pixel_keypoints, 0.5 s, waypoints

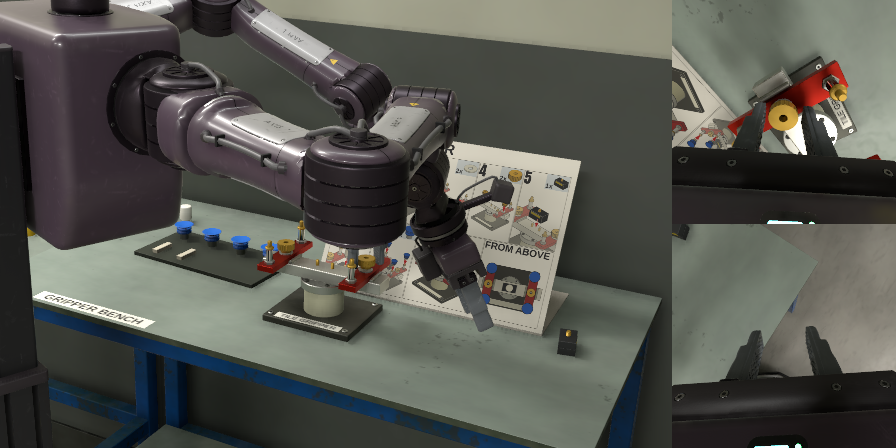R 182 113 1245, 39 84 39, 18 34 -92, 44. L 49 56 1564, -4 94 35, -90 12 -43, 37. Base. Camera 714, 3 -94 -35

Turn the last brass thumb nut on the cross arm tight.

R607515500 L532444500529558492530540508 B500501500
